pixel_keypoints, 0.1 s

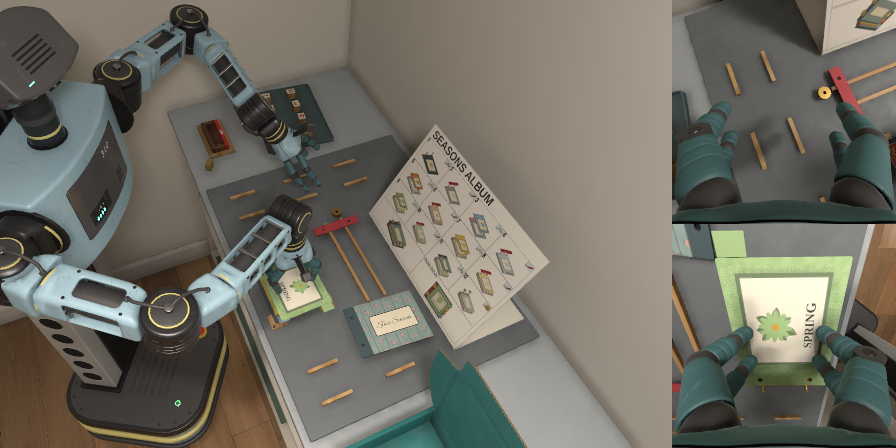R -98 118 1232, -4 61 79, -90 32 -29, 64, tips 19 -40 131, 19 41 131, -19 41 131, -19 -40 131. L -65 -147 1402, 54 50 68, 5 79 -61, 109, tips 19 62 131, 19 -63 131, -19 -62 131, -19 62 131. Base. Camera 1132, 4 -61 -79

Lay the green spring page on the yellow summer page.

R452522510467560507439575511t500519497i500471495m500471495r500528495 L446371500t500501500i500500500m500500500r500500500 B500500500
